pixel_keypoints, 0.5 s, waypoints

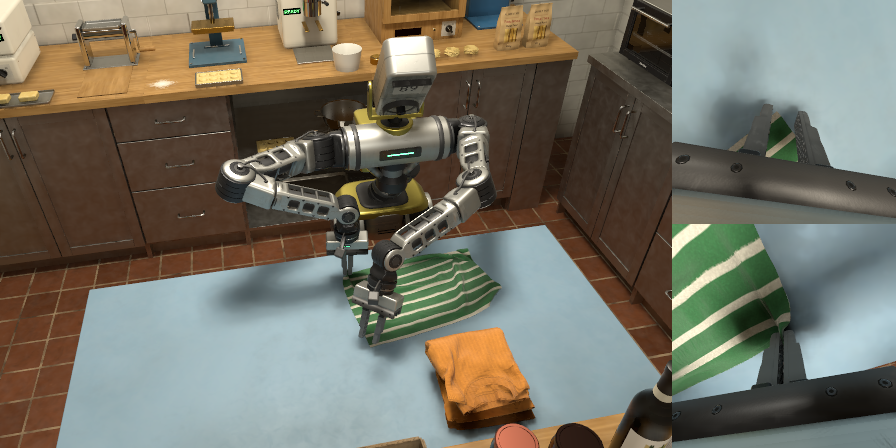R 32 127 1600, 2 78 62, -100 3 1, 3. L 81 269 1392, -19 94 29, -85 -30 42, 27. Base. Camera 1932, -2 -79 -62

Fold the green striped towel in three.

R510517500515566500504566500 L545597504528658506545668507
